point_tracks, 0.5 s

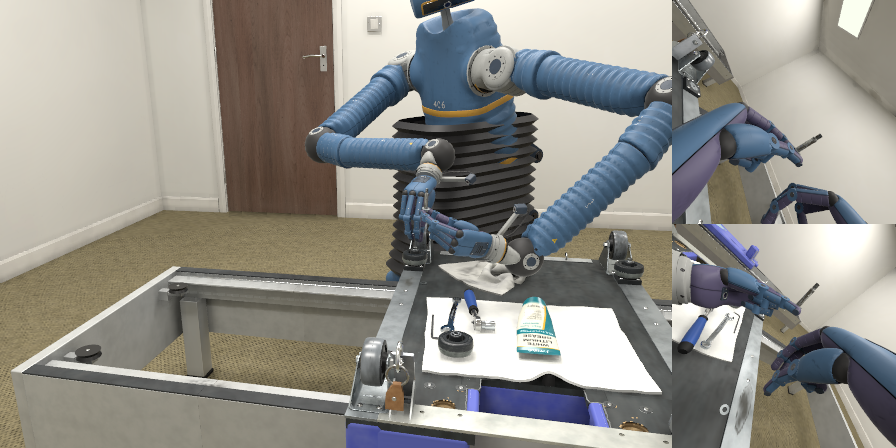R 195 27 1362, -14 99 -1, -50 -8 -86, 19, tips 15 24 144, 24 59 142, 7 59 142, -8 32 71. L 203 -24 1257, -77 -50 40, 56 -22 80, 0, tips 16 -32 144, 14 -52 143, 7 -36 66, -10 -36 57. Camera 517, -2 -96 -27
0: (423.3, 184.9, 1.363)
1: (419.4, 234.8, 1.379)
2: (413.2, 233.8, 1.345)
3: (0.015, 0.024, 0.144)
4: (0.024, 0.059, 0.142)
5: (0.007, 0.059, 0.142)
6: (-0.008, 0.032, 0.071)
10: (473.2, 240.1, 1.209)
11: (428.4, 211.3, 1.265)
12: (424.5, 213.1, 1.249)
13: (0.016, -0.032, 0.144)
14: (0.014, -0.052, 0.143)
15: (0.007, -0.036, 0.066)
16: (-0.010, -0.036, 0.057)

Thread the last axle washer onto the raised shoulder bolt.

0: (428.3, 214.2, 1.374)
1: (423.5, 263.3, 1.390)
2: (416.0, 262.6, 1.358)
10: (473.3, 240.4, 1.209)
11: (428.5, 211.5, 1.265)
12: (424.6, 213.4, 1.249)
13: (0.015, -0.054, 0.141)
14: (0.019, -0.028, 0.130)
